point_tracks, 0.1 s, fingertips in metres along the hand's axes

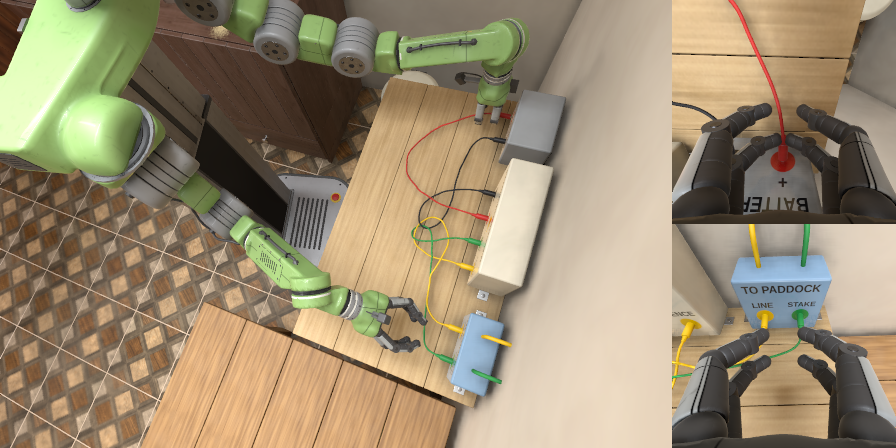R 167 230 848, 86 40 32, -36 91 -20, 31, tips 18 -24 147, 18 23 147, -18 24 146, -18 -24 147. L 397 -288 1009, 26 30 92, 35 -92 20, 27, tips 18 21 146, 18 -21 146, -18 -9 141, -18 9 142. Base. Camera 1847, -20 -28 -94
0: (366.0, 310.7, 0.809)
1: (415.8, 317.8, 0.853)
2: (408.3, 340.5, 0.843)
3 thumb: (0.018, -0.024, 0.147)
4 index: (0.018, 0.023, 0.147)
5 middle: (-0.018, 0.024, 0.146)
6 ring: (-0.018, -0.024, 0.147)
10: (494.3, 82.3, 0.899)
11: (491.3, 103.8, 1.014)
12: (486.4, 119.3, 1.004)
13 thumb: (0.018, 0.021, 0.146)
14 index: (0.018, -0.021, 0.146)
15 middle: (-0.018, -0.009, 0.141)
16 ring: (-0.018, 0.009, 0.142)
base: (0.000, 0.000, 0.000)

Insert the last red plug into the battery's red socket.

0: (365.9, 310.7, 0.809)
1: (415.7, 317.7, 0.853)
2: (408.2, 340.5, 0.843)
5 middle: (-0.018, 0.024, 0.147)
10: (496.5, 82.6, 0.897)
11: (493.4, 104.2, 1.012)
12: (488.5, 119.5, 1.003)
15 middle: (-0.018, 0.006, 0.133)
16 ring: (-0.018, -0.007, 0.133)
